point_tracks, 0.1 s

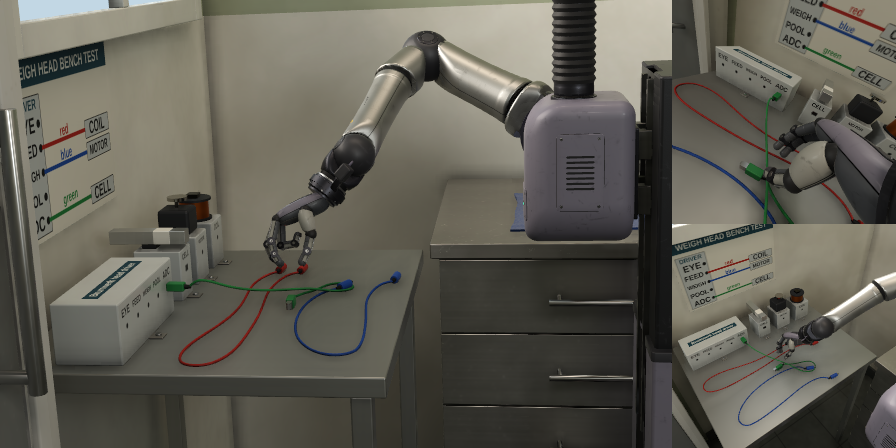R -73 56 1796, -3 97 -23, -99 1 16, 23, tips 12 21 104, 20 57 105, 5 57 105, -9 34 55. Base. Camera 1418, -5 -97 -23
0: (292.2, 186.0, 1.824)
1: (302.8, 258.1, 1.792)
2: (276.3, 258.3, 1.799)
3: (0.012, 0.021, 0.104)
4: (0.020, 0.057, 0.105)
5: (0.005, 0.057, 0.105)
6: (-0.009, 0.034, 0.055)
base: (0.000, 0.000, 0.000)

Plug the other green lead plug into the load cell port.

0: (291.6, 197.3, 1.816)
1: (304.1, 270.0, 1.785)
2: (274.9, 270.2, 1.791)
3: (0.012, 0.019, 0.104)
4: (0.020, 0.059, 0.105)
5: (0.005, 0.059, 0.105)
